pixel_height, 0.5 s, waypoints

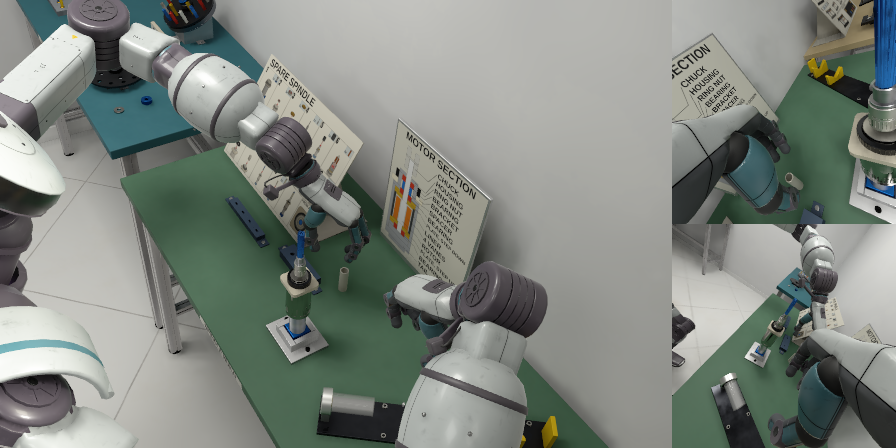R 178 861 612, -1 100 0, -50 -1 86, 41, tips 22 15 146, 22 100 148, 9 54 93. L 59 990 929, -1 100 -4, -98 0 19, 51, tips 21 -21 153, 34 -94 154, 9 -90 154. Base. Camera 1143, 5 70 71, 100 -7 0

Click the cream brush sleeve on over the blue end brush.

R411339283t500500500i500500500m500500500 L332264091504500499491t500492500i500506500m500503500 B500500500
